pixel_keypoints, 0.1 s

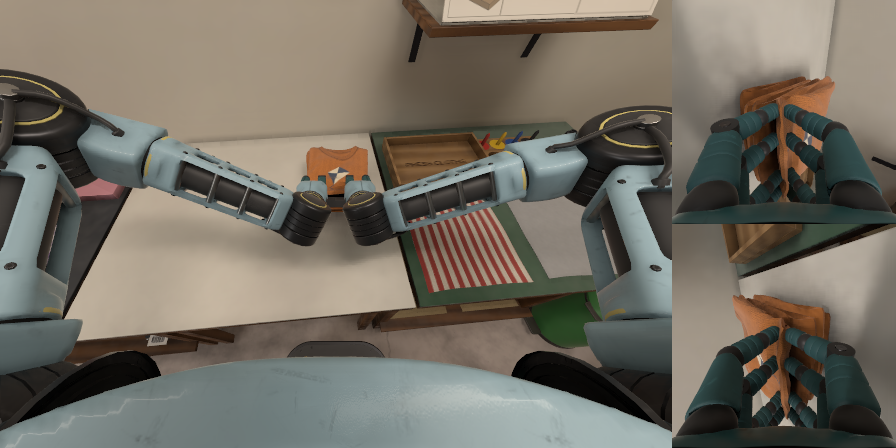R 50 -80 564, -1 -33 95, 0 95 33, 2, tips 20 -10 132, 19 8 129, -19 7 129, -19 -10 132. L -51 -80 564, -1 -33 95, -1 -95 -33, 1, tips 18 6 130, 19 -11 130, -19 -11 130, -19 7 130. Base. Head 0 57. Camera 514, 0 -54 -84

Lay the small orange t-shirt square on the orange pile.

R525465486520435481520462496t499486499i500516502m500517502r500486499 L474466486479435481479462496t501518501i500488501m500488501r500517501 B500500500
